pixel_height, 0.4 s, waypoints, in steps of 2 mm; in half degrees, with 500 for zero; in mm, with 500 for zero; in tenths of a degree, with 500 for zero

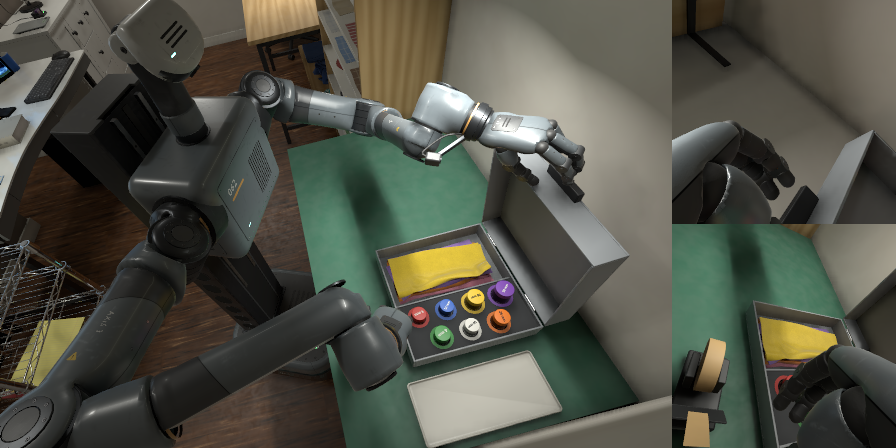R -1 650 184, -8 99 -15, 46 17 87, 44, tips 17 17 124, 26 77 125, 6 77 125, -13 40 67. L 302 454 396, 63 73 -26, -54 66 52, 42, tips 18 -17 124, 26 -76 125, 6 -76 125, -13 -40 67. Base. Camera 1599, -11 80 59, 99 13 0

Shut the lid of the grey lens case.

R380345474500500500501t500500500i500500500m500500500r500500500 L523185568494491503505t500505500i500501500m500500500r500500500 B500500500
